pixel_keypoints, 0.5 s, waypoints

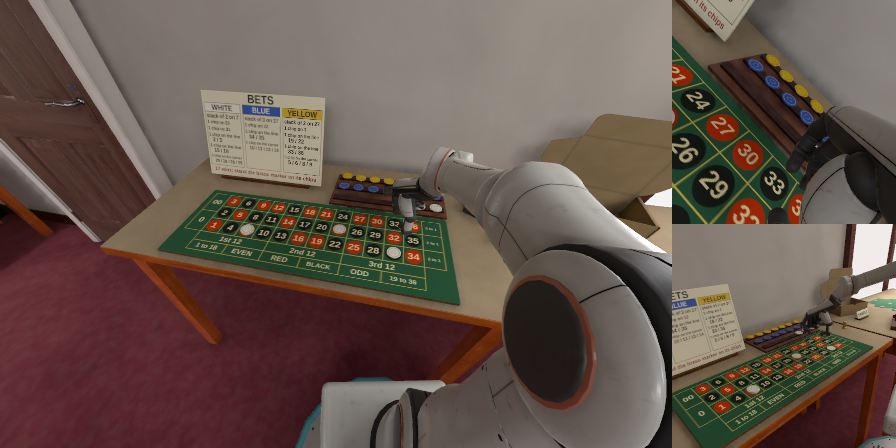R 197 -8 760, 0 73 68, -6 -68 73, 28, tips 23 32 155, 23 102 157, 9 61 105, -14 57 93, -31 56 83. Base. Camera 565, 0 -73 -69

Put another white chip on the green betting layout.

R573421614567473602563458605t500500500i500500500m500500500r500499500l501500501 B500500500
